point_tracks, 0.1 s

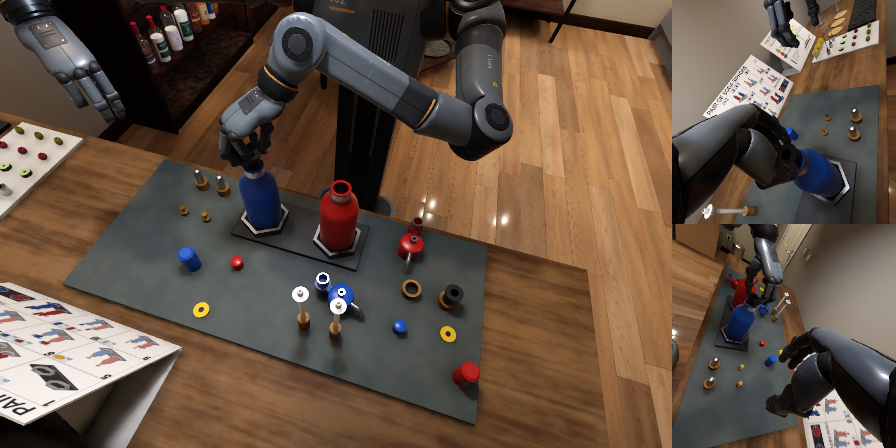R -414 -217 601, -4 55 83, 68 62 -38, 54, tips 17 11 124, 27 82 125, 6 82 125, -13 41 66. L -161 -136 631, -6 54 84, 87 -38 31, 28, tips 17 -24 123, 26 -69 125, 6 -68 124, -14 -43 56. Base. Camera 704, 4 -55 -83
0: (60.6, 33.4, 0.501)
1: (94.9, 92.1, 0.615)
2: (112.3, 112.3, 0.587)
3: (0.017, 0.011, 0.124)
4: (0.027, 0.082, 0.125)
5: (0.006, 0.082, 0.125)
6: (-0.013, 0.041, 0.066)
10: (237.3, 96.0, 0.530)
11: (261.2, 146.8, 0.638)
12: (236.7, 154.9, 0.623)
13: (0.017, -0.024, 0.123)
14: (0.026, -0.069, 0.125)
15: (0.006, -0.068, 0.124)
16: (-0.014, -0.043, 0.056)
base: (0.000, 0.000, 0.000)

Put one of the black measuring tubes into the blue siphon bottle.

0: (60.6, 33.3, 0.501)
1: (95.0, 92.0, 0.615)
2: (112.4, 112.3, 0.587)
4: (0.027, 0.083, 0.125)
10: (239.6, 104.4, 0.543)
11: (259.1, 154.0, 0.649)
12: (242.4, 159.6, 0.639)
13: (0.018, -0.033, 0.121)
14: (0.026, -0.064, 0.123)
15: (0.006, -0.063, 0.123)
16: (-0.013, -0.043, 0.056)
